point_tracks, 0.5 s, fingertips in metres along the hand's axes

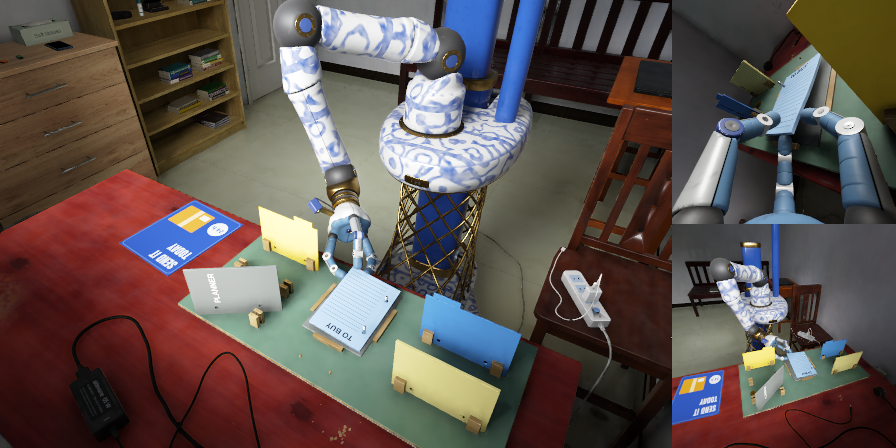R 38 83 823, 11 76 -64, -18 65 74, 29, tips 0 -13 146, 22 18 147, -22 14 146. Base. Camera 1377, -2 -79 -61
0: (347.2, 219.0, 0.900)
1: (357.8, 258.7, 0.805)
2: (352.4, 273.4, 0.842)
3 thumb: (0.000, -0.013, 0.146)
4 index: (0.022, 0.018, 0.147)
5 middle: (-0.022, 0.014, 0.146)
base: (0.000, 0.000, 0.000)

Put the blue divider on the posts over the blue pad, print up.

0: (348.3, 212.2, 0.901)
1: (361.8, 250.3, 0.804)
2: (353.0, 267.7, 0.846)
3 thumb: (0.000, -0.025, 0.146)
4 index: (0.023, 0.014, 0.146)
5 middle: (-0.025, 0.014, 0.146)
